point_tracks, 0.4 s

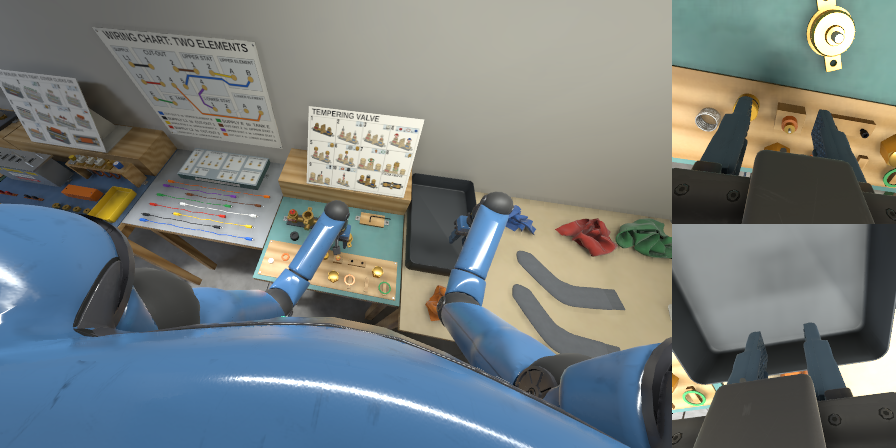R 448 59 820, 0 50 87, 98 16 -9, 36. L 2 74 879, -1 49 87, 98 16 -9, 56. Base. Head 11 60. Camera 882, 0 -50 -87
0: (475.1, 222.6, 0.716)
1: (449.5, 237.8, 0.822)
2: (465.2, 240.3, 0.817)
10: (335.7, 227.4, 0.775)
11: (345.0, 243.6, 0.876)
12: (326.0, 240.3, 0.883)
base: (0.000, 0.000, 0.000)
head: (0.188, 1.050)

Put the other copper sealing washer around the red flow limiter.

0: (475.1, 222.6, 0.716)
1: (449.5, 237.7, 0.823)
2: (465.1, 240.3, 0.817)
10: (346.0, 251.3, 0.752)
11: (354.5, 265.3, 0.853)
12: (334.8, 261.7, 0.860)
head: (0.187, 1.050)
